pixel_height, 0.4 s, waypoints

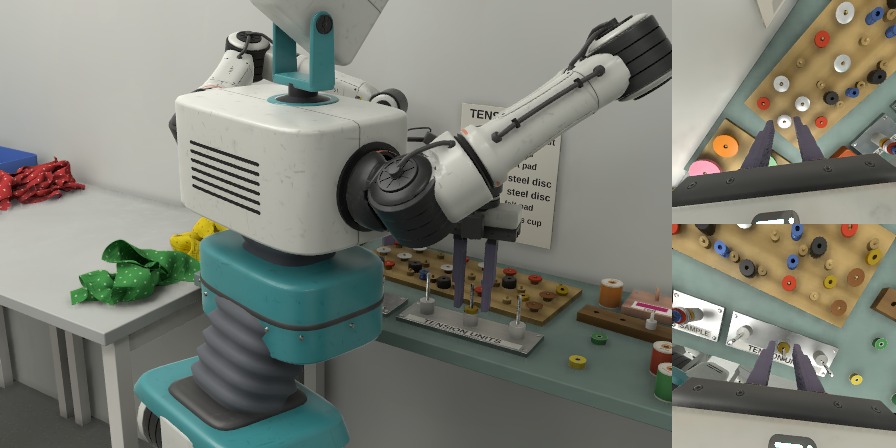R 224 536 1175, 0 100 0, 92 0 -38, 33. L 100 534 1483, 0 100 0, 23 0 -97, 37. Base. Camera 585, 0 33 95, 100 0 0

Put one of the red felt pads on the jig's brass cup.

R474274090 L384234051 B500500500
